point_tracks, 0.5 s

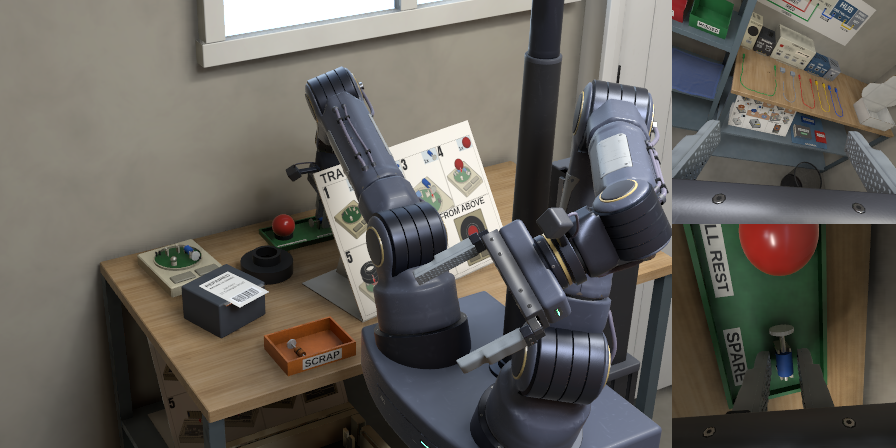R -28 -13 2498, -11 75 65, -44 -62 65, 23. L 120 101 1216, -88 47 8, -35 -75 57, 110. Base. Camera 1172, 0 -89 -46
0: (328.6, 175.0, 2.420)
1: (326.8, 223.0, 2.484)
2: (318.5, 211.2, 2.512)
10: (544.7, 264.2, 1.206)
11: (422.6, 269.7, 1.253)
12: (470.7, 364.8, 1.179)
base: (0.000, 0.000, 0.000)

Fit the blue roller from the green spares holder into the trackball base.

0: (328.7, 175.1, 2.419)
1: (324.4, 219.7, 2.491)
2: (320.6, 214.1, 2.504)
10: (544.7, 264.3, 1.206)
11: (422.5, 269.7, 1.253)
12: (470.6, 364.9, 1.179)
